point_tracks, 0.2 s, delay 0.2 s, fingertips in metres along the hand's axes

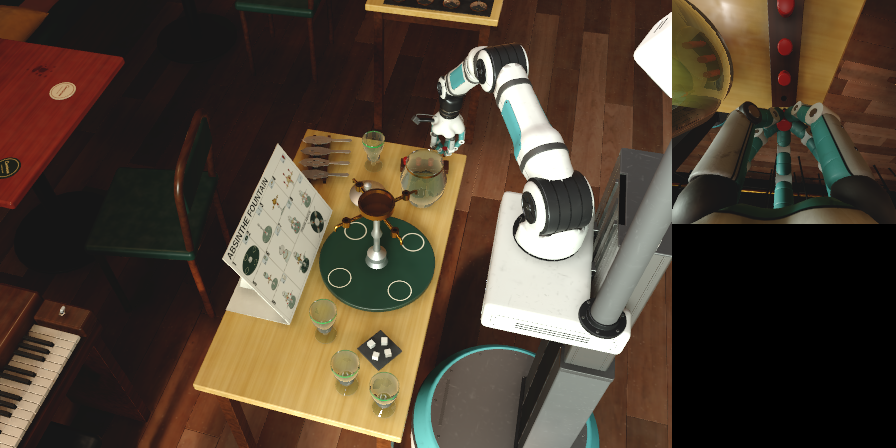R 345 -239 2108, 4 62 78, 86 -42 28, 13, tips 0 -14 146, 14 -4 146, 8 12 146, -9 12 146, -13 -4 147. Base. Camera 1609, -5 -62 -78
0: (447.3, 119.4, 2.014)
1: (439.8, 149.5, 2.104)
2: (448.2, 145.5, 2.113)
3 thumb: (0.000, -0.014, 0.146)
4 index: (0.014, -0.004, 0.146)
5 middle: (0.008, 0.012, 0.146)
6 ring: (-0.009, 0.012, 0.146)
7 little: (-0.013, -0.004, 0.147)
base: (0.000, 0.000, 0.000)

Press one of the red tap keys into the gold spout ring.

0: (446.8, 102.8, 1.937)
1: (440.9, 134.1, 2.028)
2: (446.4, 131.7, 2.033)
3 thumb: (0.000, 0.001, 0.137)
4 index: (-0.007, 0.002, 0.132)
5 middle: (-0.005, -0.006, 0.132)
6 ring: (0.005, -0.005, 0.132)
7 little: (0.009, 0.003, 0.131)
